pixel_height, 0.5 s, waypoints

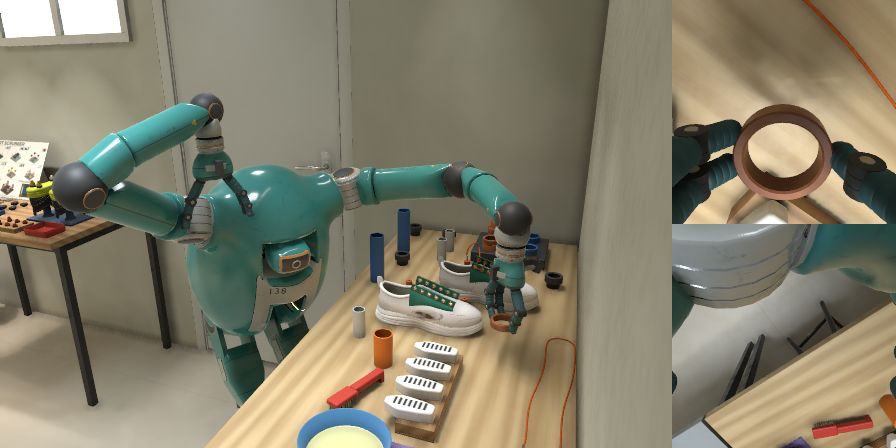R -277 366 1147, 0 100 0, 82 0 57, 126, tips 0 -75 146, 12 74 147, -12 74 147. L 355 596 1055, -1 100 0, 23 0 -97, 51, tips 0 34 145, 12 -33 147, -12 -34 147. Base. Camera 710, -1 32 95, 100 3 0

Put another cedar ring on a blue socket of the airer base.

R217215344500500500500 L514263182500501499486t500486497i500511498m500512498 B500500500
